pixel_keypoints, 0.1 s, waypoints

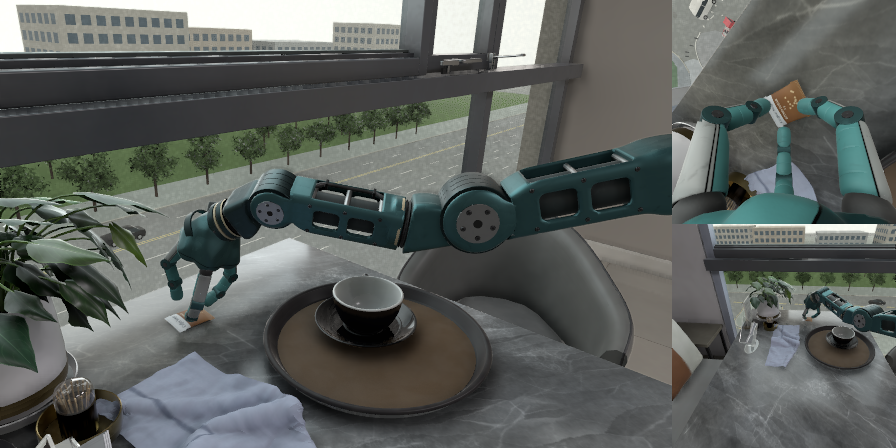R -228 123 794, -36 82 44, 88 46 -13, 38, tips 0 -27 152, 24 14 152, -24 14 153. Camera 448, 4 -93 -36

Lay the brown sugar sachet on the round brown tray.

R375532505343610504370634505t500500500i500500500m500500500
